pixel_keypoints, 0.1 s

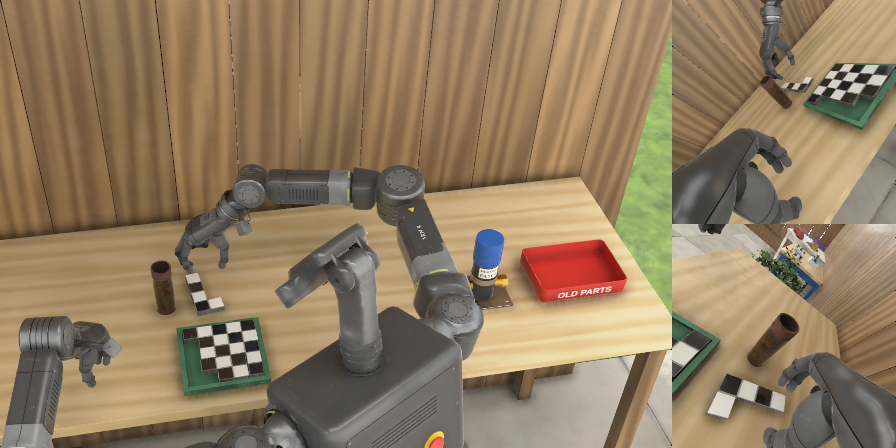R -280 86 1970, -3 76 64, -99 5 -10, 53, tips 15 13 125, 24 81 126, 6 81 126, -10 40 66, -21 39 60. L -439 267 1688, -2 76 65, -15 64 -75, 37, tips 15 -20 125, 23 -73 125, 7 -72 125, -10 -40 66, -21 -39 59. Base. Camera 1420, 2 -76 -65

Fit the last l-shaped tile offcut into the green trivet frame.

R354497506377555509340565504t499500500i500501500m500500501r500500500l500500500 L251648500256731501266700499t500500500i500501500m500500500r500500499l500500500 B500500500
